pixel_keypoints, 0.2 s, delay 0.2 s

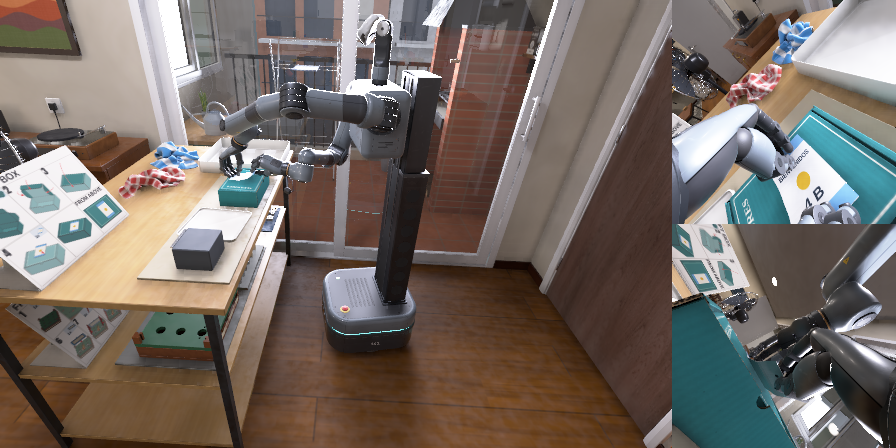R -336 -221 1431, -72 16 68, -62 -60 -51, 0, tips 16 39 123, 24 54 125, 6 51 125, -13 47 121. L -423 -216 1448, 6 85 52, 95 10 -28, 3, tips 17 -36 123, 24 -55 124, 6 -56 124, -14 -58 121. Base. Camera 679, 4 -85 -52

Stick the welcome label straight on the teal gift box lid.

R436408500421422500417417500t500504499i500497499m500497499r500500500 L393384503404425501396424503t500500500i501494502m500496502r500499500 B500500500
